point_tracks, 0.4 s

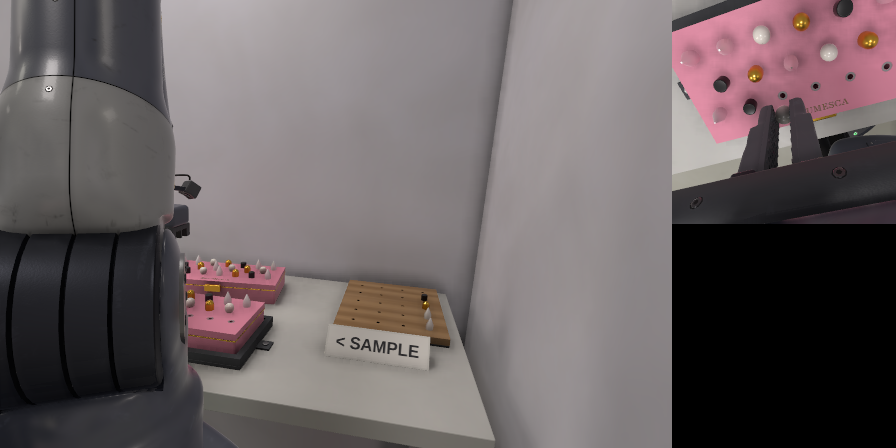R -289 88 582, -6 98 20, 98 9 -15, 13. Base. Camera 1174, 6 -98 -19
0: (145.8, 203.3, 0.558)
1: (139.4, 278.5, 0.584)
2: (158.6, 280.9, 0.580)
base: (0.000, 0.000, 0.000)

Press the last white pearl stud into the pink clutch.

0: (144.0, 207.5, 0.559)
1: (140.9, 282.7, 0.585)
2: (152.9, 284.3, 0.581)
